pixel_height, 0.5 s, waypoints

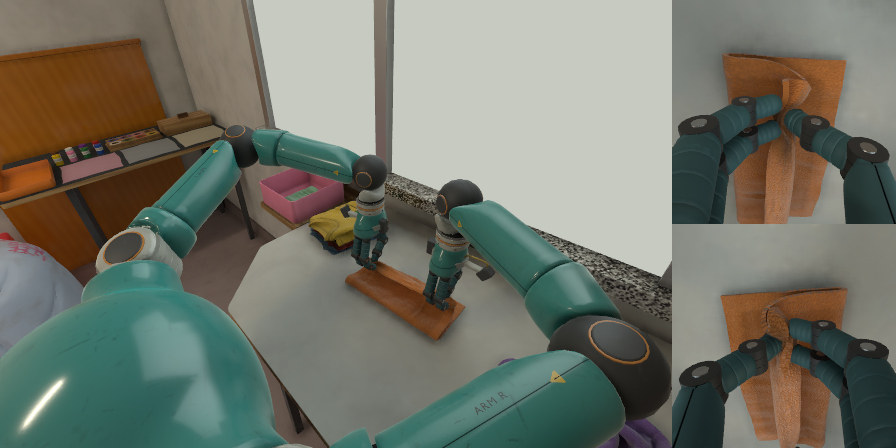R 179 533 490, -2 100 1, -71 0 -71, 2, tips 0 -9 144, 12 10 146, -12 9 146. L 45 536 624, 0 100 0, 69 0 72, 1, tips 0 9 144, 12 -10 145, -12 -9 145. Base. Camera 598, -4 56 83, 100 8 0

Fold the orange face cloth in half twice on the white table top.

R443295064500500500498t500506497i500495498m500495498 L373258062500500500499t500494498i500505498m500504498 B500500500
